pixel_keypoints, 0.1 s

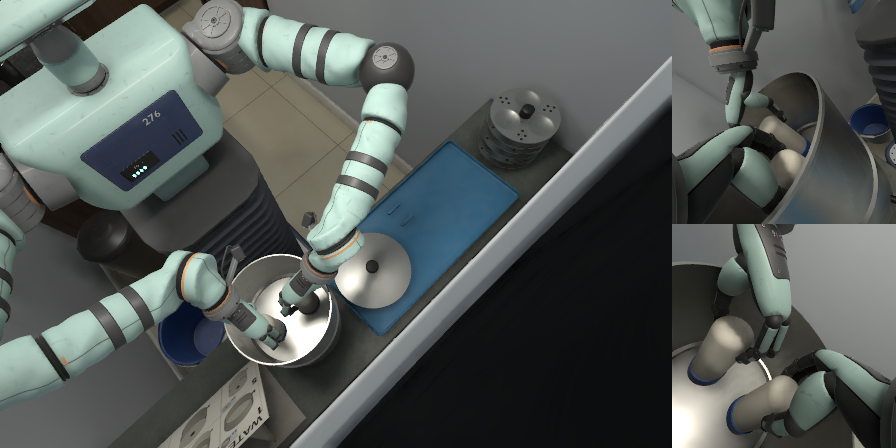R -137 198 724, 8 36 93, 71 63 -31, 40, tips 10 12 104, 18 63 105, 4 65 105. L -68 142 740, 7 37 93, 74 -64 20, 39, tips 9 -12 104, 19 -64 105, 3 -64 105. Base. Camera 989, -7 -36 -93

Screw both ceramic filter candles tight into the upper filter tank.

R411639505423637502435665506t506529493i500481495m499488497 L455585504475593502457615506t502473494i499521494m501513496 B500500500
